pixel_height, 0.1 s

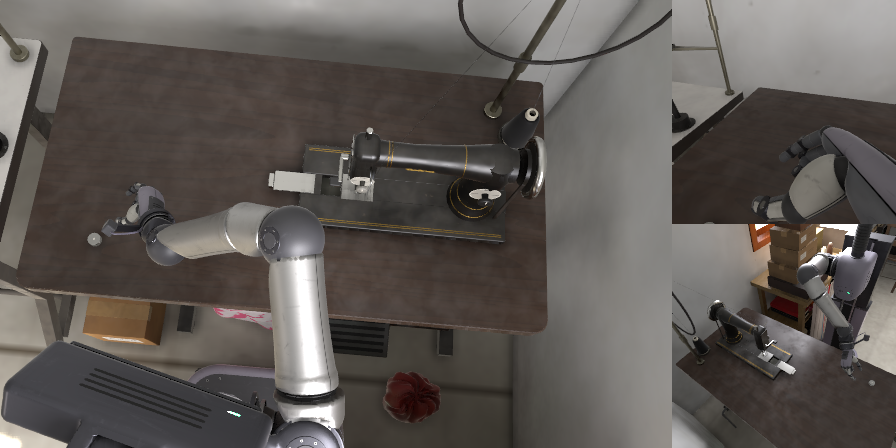R -351 1142 380, -71 70 7, 19 10 98, 30, tips 12 10 104, 12 69 105, 5 37 62, -9 34 56. Camera 1239, 5 96 29, 100 -5 0

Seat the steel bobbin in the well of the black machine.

R108232048510489498501t500500500i500500500m500500500r500500500
